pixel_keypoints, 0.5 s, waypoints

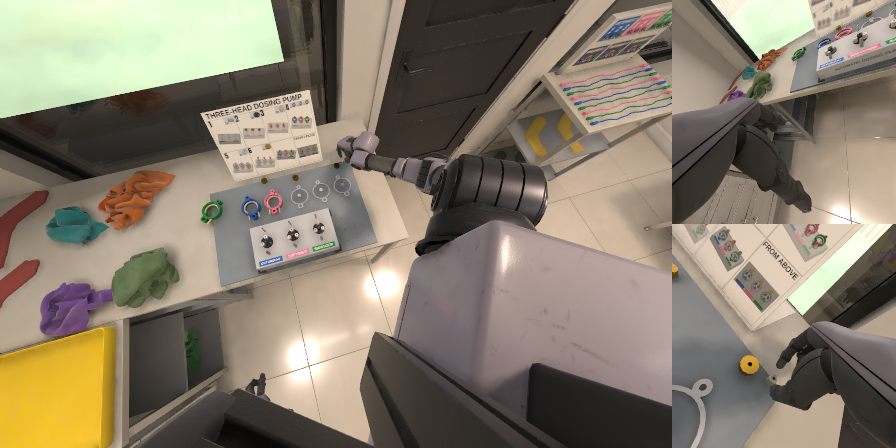R 40 -307 1036, 0 31 95, -59 -77 25, 13, tips 15 27 124, 22 66 125, 5 43 74, -11 40 66, -27 38 59. L -164 459 596, 0 32 95, 78 60 -20, 96, tips 15 12 123, 26 -105 124, 5 -106 125, -16 -106 122, -40 -102 103. Base. Camera 1732, 0 -31 -95

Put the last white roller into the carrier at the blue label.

R509377511509404511506400508t500504500i499498500m500500500r500500500l500500499 L424790500 B500500500
